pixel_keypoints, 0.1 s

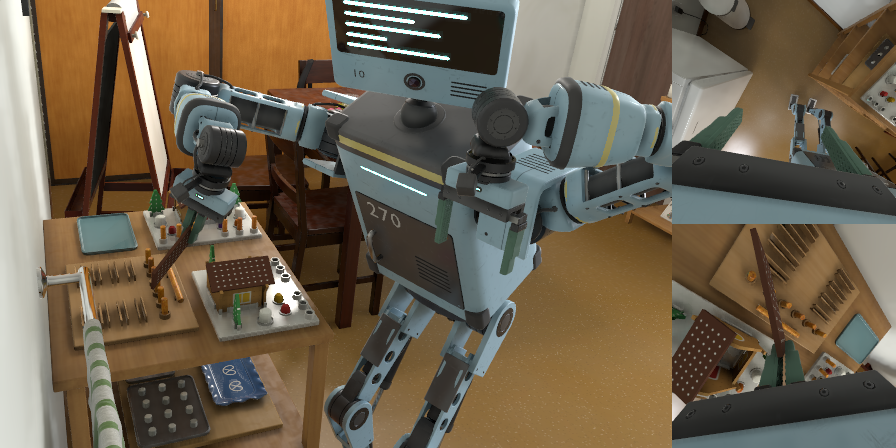R -286 21 1285, -39 77 51, -88 -48 4, 6. L 208 39 998, -8 90 43, -69 -36 62, 110. Base. Camera 740, 8 -90 -43

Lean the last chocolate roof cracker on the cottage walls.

R409458500387521510377504511 L649427500 B500500500
